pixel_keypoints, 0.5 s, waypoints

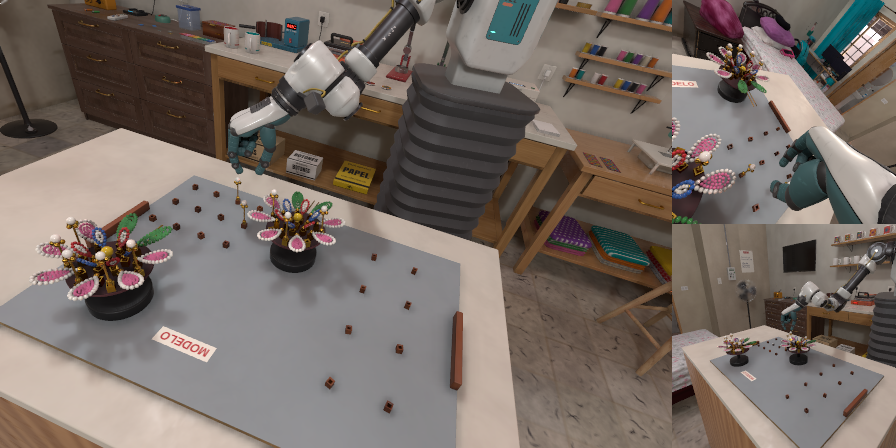R -169 -110 663, -21 78 59, -95 -1 -31, 11, tips 15 28 125, 15 65 126, 6 44 74, -10 40 66, -21 39 59. Base. Camera 475, 16 -78 -60

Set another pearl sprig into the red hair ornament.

R405343606411424596393423591t500500500i500500500m500500499r500500500l500500500 B500500500
